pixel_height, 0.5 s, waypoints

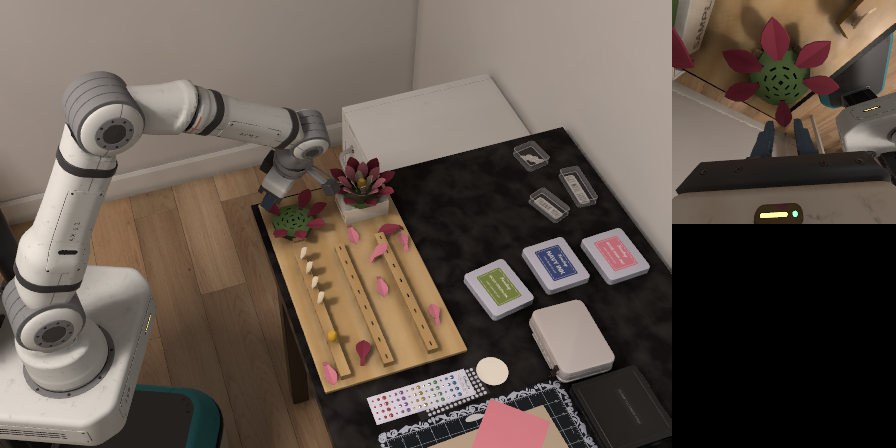R -145 1191 1077, -35 92 18, -44 1 -90, 27. Base. Camera 1258, -1 76 65, 100 2 0

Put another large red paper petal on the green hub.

R306173143499486486493 B500500500
